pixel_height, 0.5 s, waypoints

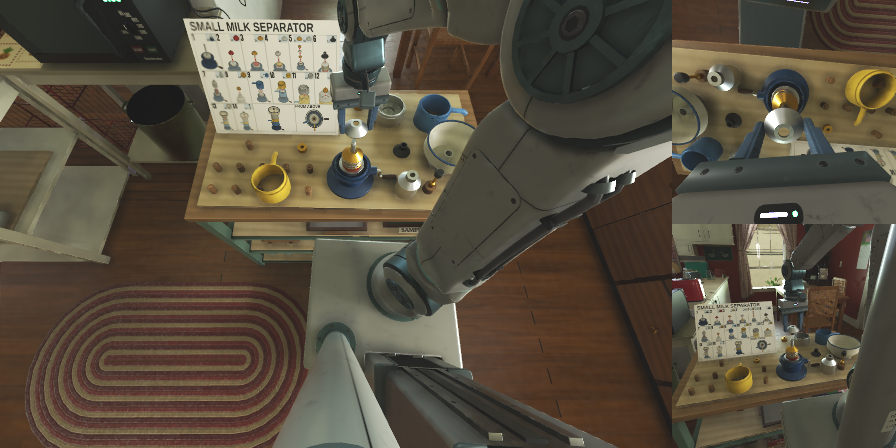R 47 439 417, 1 100 -1, -99 1 -15, 55. Base. Head 3 69. Camera 678, 0 93 36, 100 0 0

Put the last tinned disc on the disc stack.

R354134215501499501496
